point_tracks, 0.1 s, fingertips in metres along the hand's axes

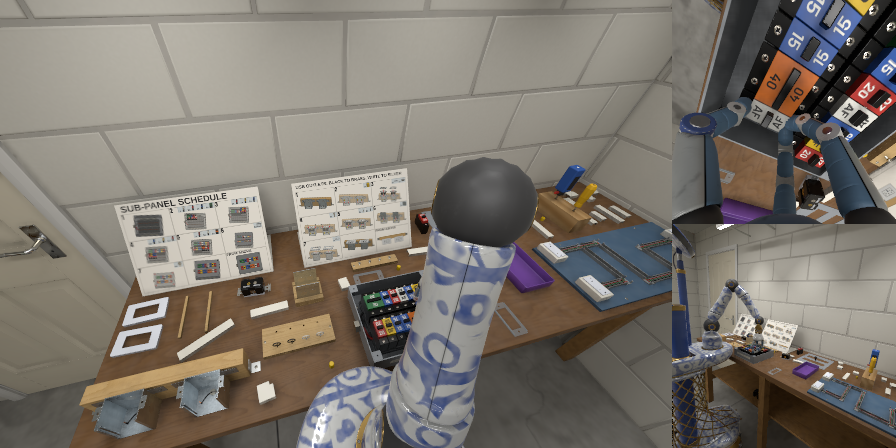R 261 237 734, -1 76 65, -26 -63 73, 27, tips 0 -48 148, 6 6 146, -6 6 146. Base. Camera 1625, 0 -74 -67
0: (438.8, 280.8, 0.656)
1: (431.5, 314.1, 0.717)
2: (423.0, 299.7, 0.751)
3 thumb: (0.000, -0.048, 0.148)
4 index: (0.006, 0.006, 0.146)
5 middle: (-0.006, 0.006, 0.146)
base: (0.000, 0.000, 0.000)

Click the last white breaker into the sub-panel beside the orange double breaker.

0: (438.3, 279.6, 0.657)
1: (429.5, 310.4, 0.725)
2: (423.6, 300.4, 0.748)
3 thumb: (0.000, -0.020, 0.143)
4 index: (0.001, -0.003, 0.140)
5 middle: (-0.001, -0.003, 0.140)
